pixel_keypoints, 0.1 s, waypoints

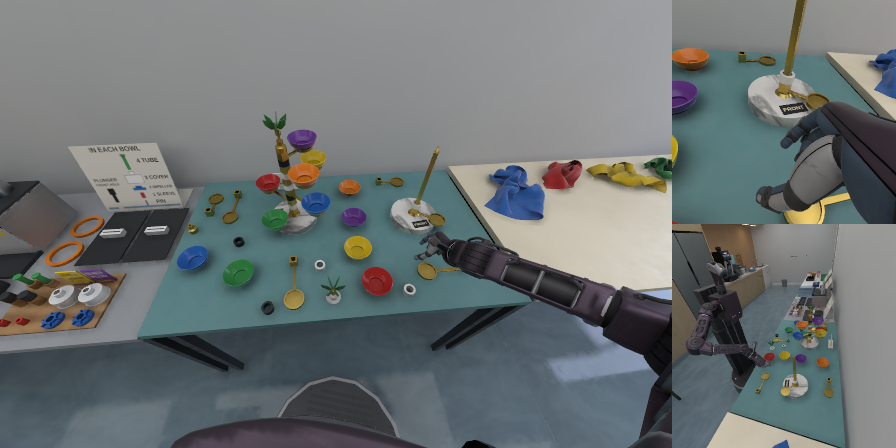R 246 74 652, -45 41 80, 47 -65 60, 29, tips 13 10 105, 13 69 105, 5 36 62, -8 34 55, -18 33 50. Base. Head 10 49. Camera 651, 0 -65 -76

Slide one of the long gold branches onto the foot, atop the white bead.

R577508534546544519548529513t500505500i500495500m500500501r499500500l500500500 B500500500 E499500
